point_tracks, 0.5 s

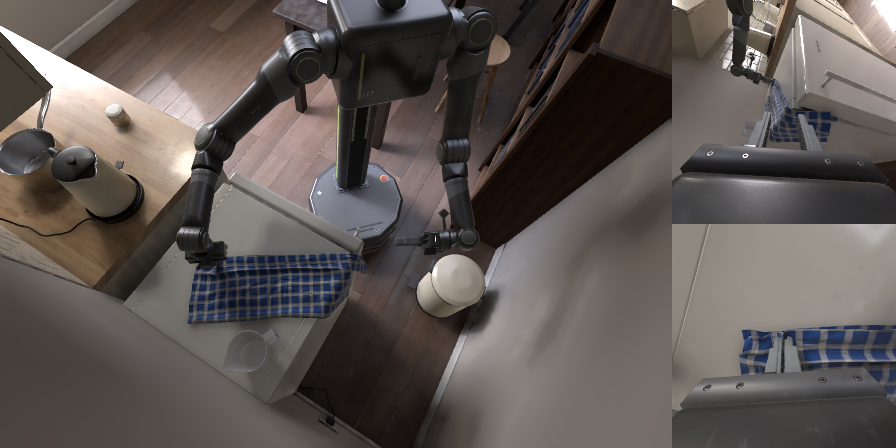R -386 123 1126, -1 40 92, 99 -10 6, 2. L 202 58 1120, -99 5 14, 14 14 98, 37. Camera 1103, 1 -40 -92
0: (203.1, 248.9, 1.015)
1: (212.0, 261.4, 1.125)
2: (219.0, 260.7, 1.126)
10: (436.4, 239.6, 1.104)
11: (397.7, 242.0, 1.148)
12: (398.3, 240.3, 1.092)

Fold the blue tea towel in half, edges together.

0: (201.9, 246.6, 0.998)
1: (211.3, 259.5, 1.108)
2: (218.0, 258.8, 1.109)
10: (436.4, 239.6, 1.104)
11: (397.7, 241.9, 1.148)
12: (398.3, 240.3, 1.092)
